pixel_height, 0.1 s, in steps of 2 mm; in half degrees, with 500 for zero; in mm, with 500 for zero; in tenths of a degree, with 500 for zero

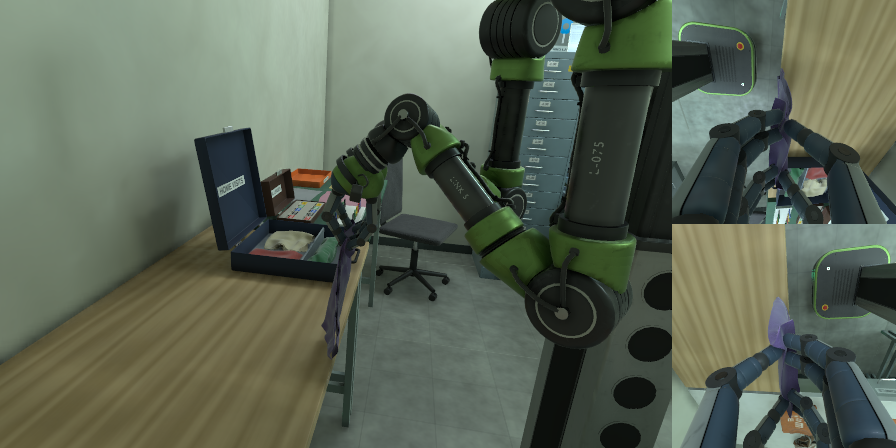R 48 263 807, -13 99 -5, 98 12 -16, 0, tips 0 -10 144, 12 7 145, -12 6 146. L 32 262 717, -10 99 10, -98 -11 15, 0, tips 0 8 144, 12 -9 145, -12 -6 147. Base. Camera 1356, 1 31 95, 100 -5 0

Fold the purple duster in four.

R365232538499500497500t500528483i500479489m500477488 L360248538499500497500t500472482i500521489m500525485 B500500500
